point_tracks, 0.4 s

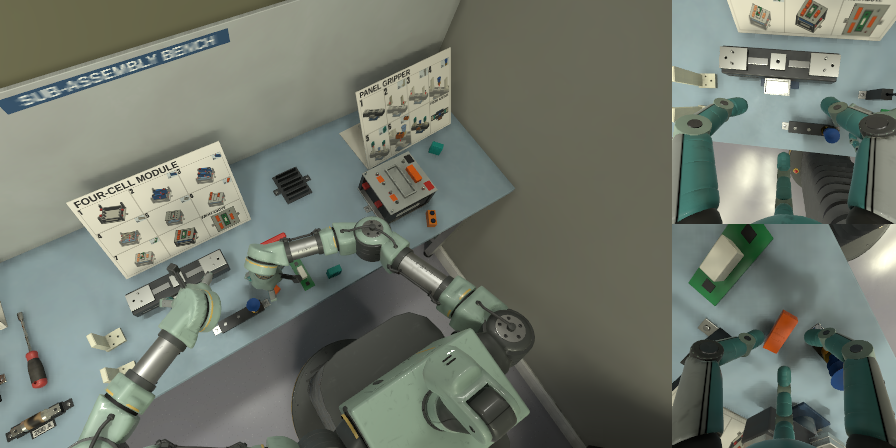R -206 182 1173, -10 40 91, -64 68 -37, 52, tips 0 -34 146, 30 17 147, -29 17 147. L -354 187 956, -37 9 93, 44 -86 26, 92, tips 0 54 147, 46 -27 147, -46 -27 147. Base. Camera 1218, 10 -40 -91
0: (264.7, 271.4, 1.064)
1: (275.6, 273.9, 1.187)
2: (259.0, 291.4, 1.160)
3: (0.000, -0.034, 0.146)
4: (0.030, 0.017, 0.147)
5: (-0.029, 0.017, 0.147)
10: (193.9, 303.2, 0.845)
11: (204.6, 278.1, 0.971)
12: (180.3, 318.9, 0.942)
13: (0.000, 0.054, 0.147)
14: (0.046, -0.027, 0.147)
15: (-0.046, -0.027, 0.147)
base: (0.000, 0.000, 0.000)

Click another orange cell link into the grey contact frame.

0: (265.4, 271.0, 1.064)
1: (276.2, 273.6, 1.187)
2: (259.6, 291.0, 1.160)
3: (0.000, -0.035, 0.147)
4: (0.030, 0.018, 0.147)
5: (-0.030, 0.018, 0.147)
10: (194.1, 303.1, 0.845)
11: (204.8, 277.9, 0.971)
12: (180.3, 319.0, 0.942)
13: (0.000, 0.055, 0.147)
14: (0.047, -0.028, 0.147)
15: (-0.047, -0.028, 0.147)
base: (0.000, 0.000, -0.001)
